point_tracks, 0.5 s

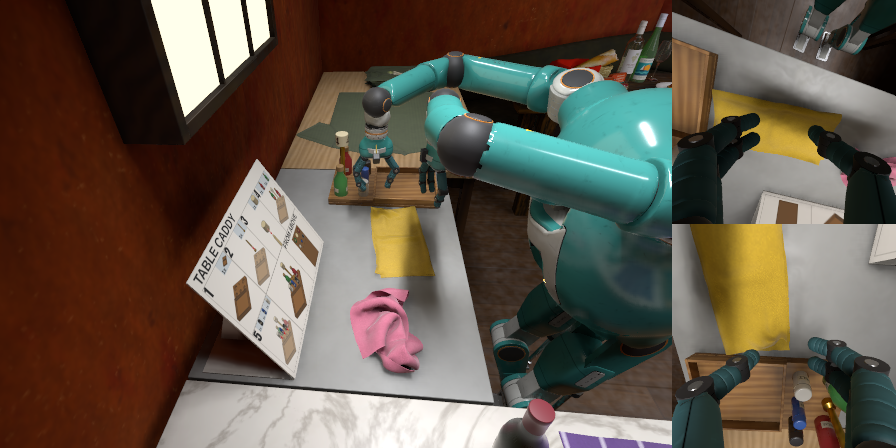R 111 -114 1098, 4 80 60, -100 2 4, 51, tips 0 -35 145, 12 33 147, -12 33 146. L 249 -76 997, 5 79 61, 16 60 -79, 51, tips 0 35 146, 12 -34 147, -12 -34 147. Base. Camera 711, -4 -79 -61
0: (375.0, 143.8, 1.026)
1: (386.9, 182.3, 1.097)
2: (361.6, 183.0, 1.100)
3: (0.000, -0.035, 0.145)
4: (0.012, 0.033, 0.147)
5: (-0.012, 0.033, 0.146)
10: (437.0, 151.4, 0.924)
11: (436.8, 201.2, 0.969)
12: (426.8, 186.3, 1.025)
13: (0.000, 0.035, 0.146)
14: (0.012, -0.034, 0.147)
15: (-0.012, -0.034, 0.147)
base: (0.000, 0.000, 0.000)

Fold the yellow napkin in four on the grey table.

0: (374.3, 143.3, 1.010)
1: (386.1, 184.9, 1.070)
2: (361.6, 180.7, 1.094)
4: (0.012, 0.034, 0.147)
5: (-0.012, 0.034, 0.146)
10: (436.9, 151.5, 0.924)
11: (436.7, 201.3, 0.969)
12: (426.7, 186.4, 1.025)
